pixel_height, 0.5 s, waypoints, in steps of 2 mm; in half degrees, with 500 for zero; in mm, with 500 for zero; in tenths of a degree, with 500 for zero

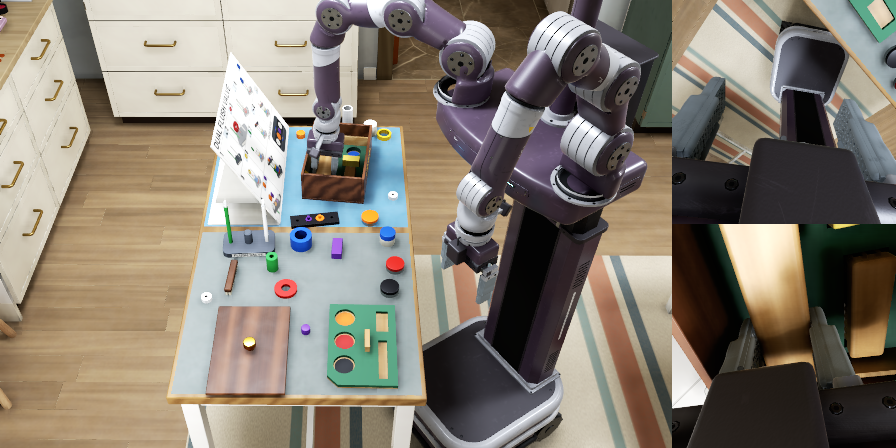R -38 1319 1537, -5 100 1, 99 5 -13, 41. L 244 1073 930, 1 100 0, -54 0 84, 94. Base. Camera 2190, 0 70 71, 100 0 0

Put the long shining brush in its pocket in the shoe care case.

R323172431499500496493 L465278559500500501500 B500500500
